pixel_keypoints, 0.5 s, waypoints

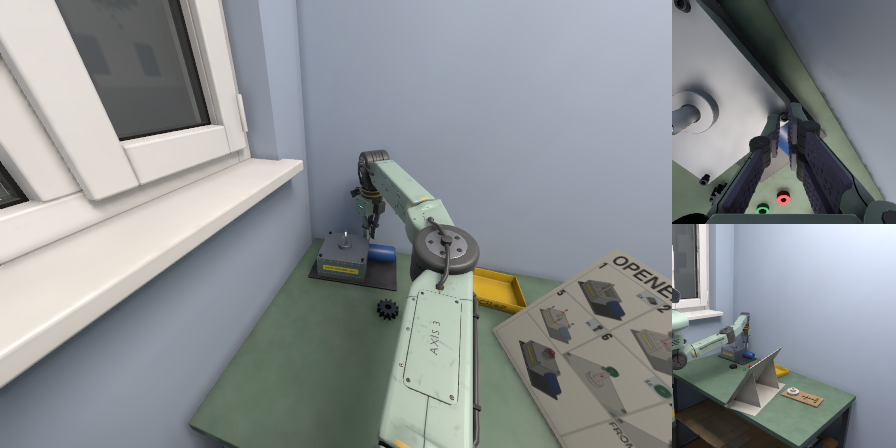R 111 32 786, 2 83 56, 79 -36 50, 8. Base. Camera 535, 0 -86 -51

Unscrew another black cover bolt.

R535465506532514505531509506 B500500500
